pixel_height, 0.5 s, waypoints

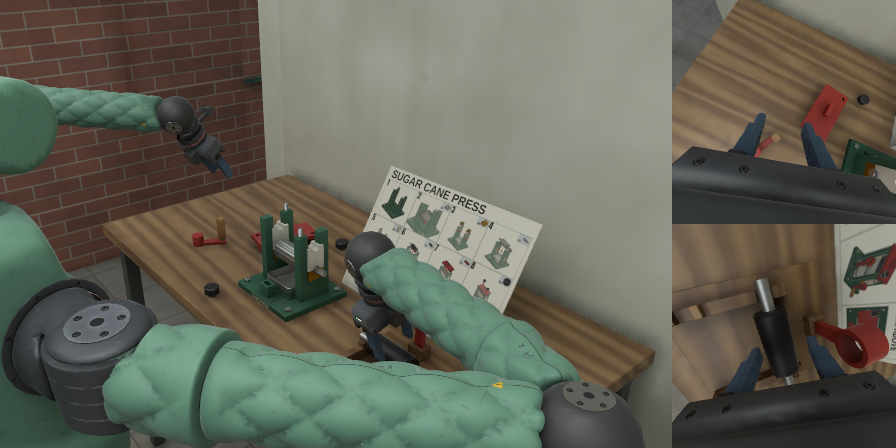R 105 710 998, 23 96 17, 75 -29 59, 63. L -299 579 1568, 36 82 44, 77 1 -64, 50. Base. Camera 784, 0 42 91, 100 0 0

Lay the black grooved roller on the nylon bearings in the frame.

R392355044500500500500 L219169205 B500500500
